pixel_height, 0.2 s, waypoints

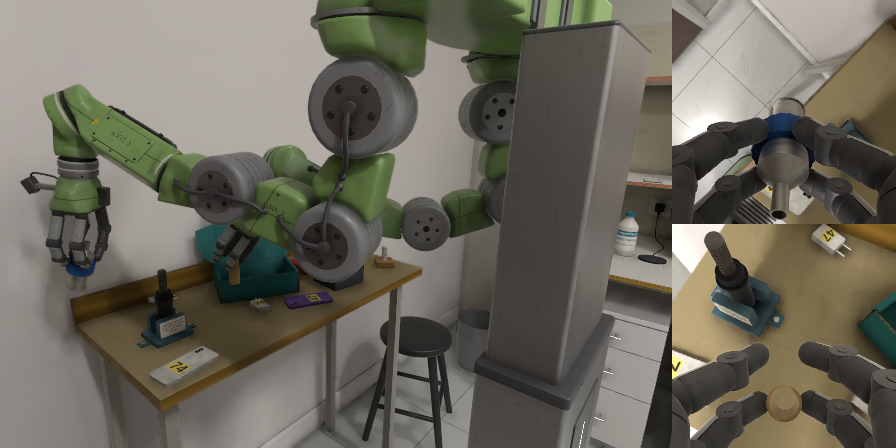R -234 316 891, -52 84 12, 23 0 97, 18, tips 18 -17 146, 18 17 147, -18 18 147, -18 -18 147. L -453 255 718, -13 99 5, -2 -5 100, 14, tips 21 12 144, 18 -18 146, -18 -18 146, -18 17 146. Base. Camera 492, 0 25 97, 100 -2 0

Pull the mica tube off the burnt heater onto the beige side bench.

R233279126500493500499t500500500i500500500m500496499r500505499 L080256236500501499487t497471482i500546468m500544469r500456470 B500500500
